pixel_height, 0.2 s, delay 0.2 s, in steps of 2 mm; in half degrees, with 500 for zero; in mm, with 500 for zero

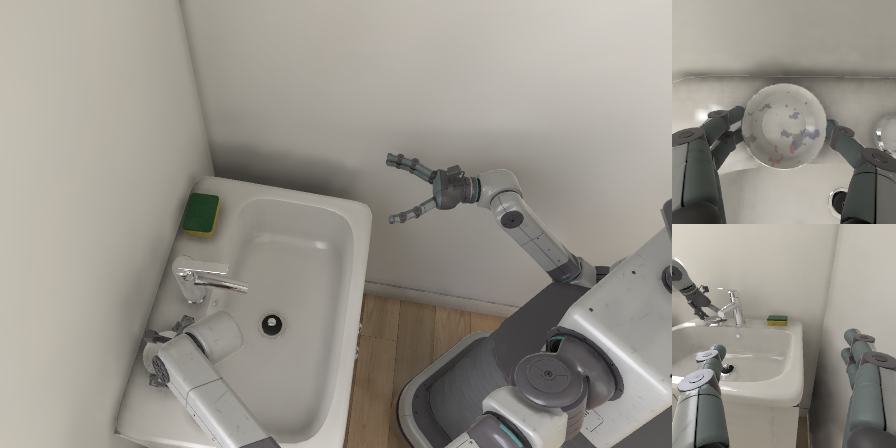R 216 947 603, -100 7 1, 1 -5 100, 126, tips 0 -75 146, 12 74 147, -12 74 147. L -234 1051 256, -49 87 9, 19 0 98, 82, tips 0 52 145, 12 -49 147, -12 -45 146. Camera 1913, 8 88 47, 100 -9 0

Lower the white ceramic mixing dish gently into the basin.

R393187483 L170351437500500500484t500489500i500511500m500510500
